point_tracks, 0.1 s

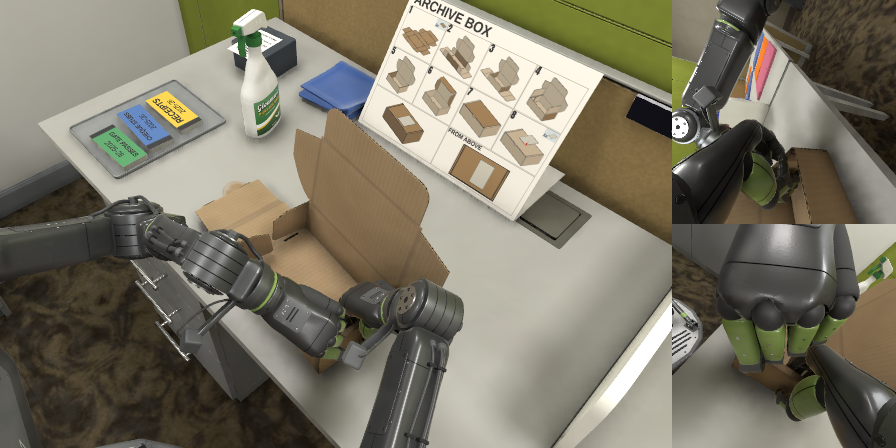R 38 178 844, -1 66 75, -60 -60 52, 5, tips 15 39 122, 21 58 123, 4 59 123, -12 59 122, -28 62 109. L -11 168 787, 35 28 89, -74 -49 45, 0, tips 17 -40 105, 20 -49 106, 6 -45 63, -10 -43 56, -22 -42 51. Base. Camera 781, 1 -65 -76
0: (362.2, 293.3, 0.753)
1: (363.7, 341.4, 0.837)
2: (353.9, 330.2, 0.850)
3: (0.015, 0.039, 0.122)
4: (0.021, 0.058, 0.123)
5: (0.004, 0.059, 0.123)
6: (-0.012, 0.059, 0.122)
7: (-0.028, 0.062, 0.109)
10: (293.1, 327.9, 0.679)
11: (322.2, 332.8, 0.791)
12: (332.2, 340.8, 0.782)
13: (0.017, -0.040, 0.105)
14: (0.020, -0.049, 0.106)
15: (0.006, -0.045, 0.063)
16: (-0.010, -0.043, 0.056)
17: (-0.022, -0.042, 0.051)
base: (0.000, 0.000, 0.000)

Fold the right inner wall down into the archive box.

0: (359.6, 292.4, 0.758)
1: (360.8, 340.2, 0.842)
2: (351.3, 329.3, 0.855)
3: (0.015, 0.039, 0.121)
4: (0.022, 0.060, 0.123)
5: (0.004, 0.060, 0.123)
6: (-0.012, 0.061, 0.122)
10: (295.1, 335.9, 0.696)
11: (321.4, 338.9, 0.809)
12: (331.2, 347.0, 0.800)
13: (0.020, -0.058, 0.094)
14: (0.023, -0.033, 0.095)
16: (-0.010, -0.044, 0.056)
